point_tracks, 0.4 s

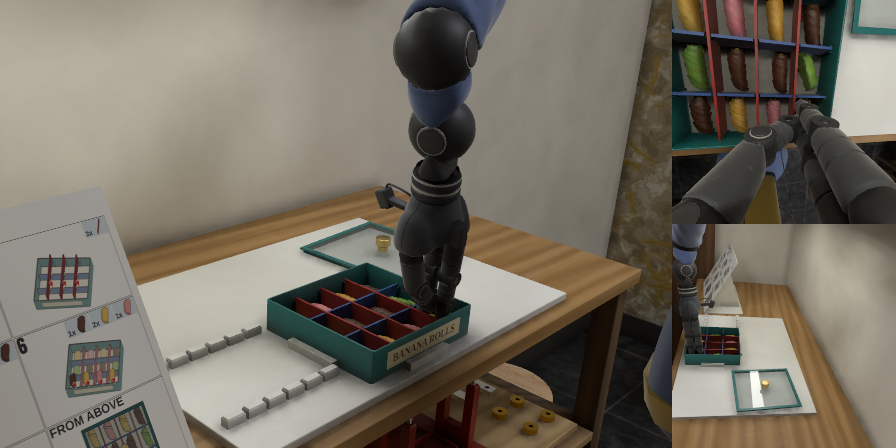R 115 111 1093, -3 84 54, 71 -37 61, 0, tips 0 22 173, 15 25 191, -15 26 191. Base. Camera 533, 5 -94 -34
0: (429.8, 231.6, 1.028)
1: (416.9, 310.5, 1.087)
2: (426.6, 303.9, 1.099)
3: (0.000, 0.022, 0.173)
4: (0.015, 0.025, 0.191)
5: (-0.015, 0.026, 0.191)
base: (0.000, 0.000, 0.000)

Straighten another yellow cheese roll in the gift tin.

0: (431.0, 231.2, 1.031)
1: (418.0, 309.9, 1.090)
2: (427.7, 303.4, 1.102)
3: (0.000, 0.044, 0.158)
4: (0.015, 0.012, 0.189)
5: (-0.015, 0.011, 0.190)
